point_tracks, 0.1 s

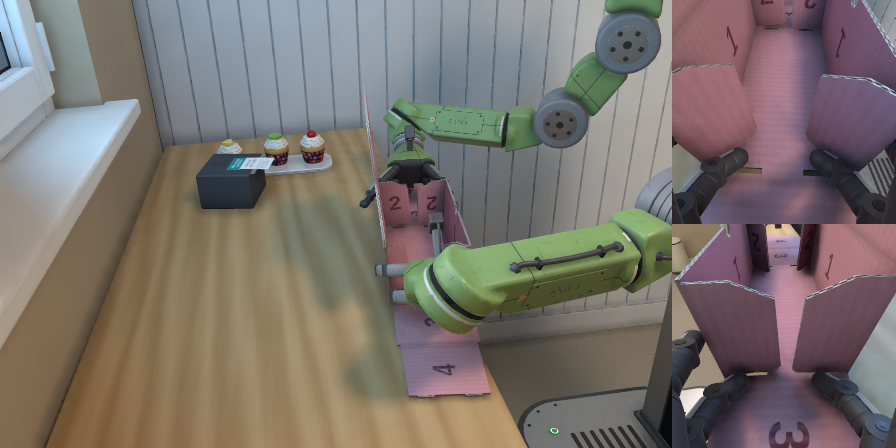R 143 -26 1106, -1 76 -65, -100 4 6, 126, tips 19 -66 150, 18 90 139, -18 29 148, -18 -37 149. L 138 82 896, 3 5 100, 100 -6 -2, 126, tips 18 73 147, 18 -71 145, -18 -36 147, -18 29 148. Base. Camera 1326, -6 -88 -46
0: (409.1, 162.6, 1.184)
1: (454.1, 206.9, 1.101)
2: (373.5, 210.3, 1.111)
3: (0.019, -0.066, 0.150)
4: (0.018, 0.090, 0.139)
5: (-0.018, 0.029, 0.148)
6: (-0.018, -0.037, 0.149)
10: (440.1, 282.4, 0.776)
11: (477.8, 276.0, 0.894)
12: (378.7, 281.4, 0.897)
13: (0.018, 0.073, 0.147)
14: (0.018, -0.071, 0.145)
15: (-0.018, -0.036, 0.147)
16: (-0.018, 0.029, 0.148)
base: (0.000, 0.000, 0.000)

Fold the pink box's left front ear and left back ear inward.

0: (410.1, 167.0, 1.184)
1: (455.7, 210.6, 1.101)
2: (375.2, 215.5, 1.112)
3: (0.019, -0.067, 0.149)
4: (0.018, 0.089, 0.139)
5: (-0.018, 0.032, 0.148)
6: (-0.018, -0.038, 0.150)
10: (439.2, 281.2, 0.782)
11: (473.8, 279.3, 0.899)
12: (383.6, 284.2, 0.904)
13: (0.018, 0.072, 0.147)
14: (0.018, -0.064, 0.147)
15: (-0.018, -0.043, 0.146)
16: (-0.018, 0.032, 0.149)
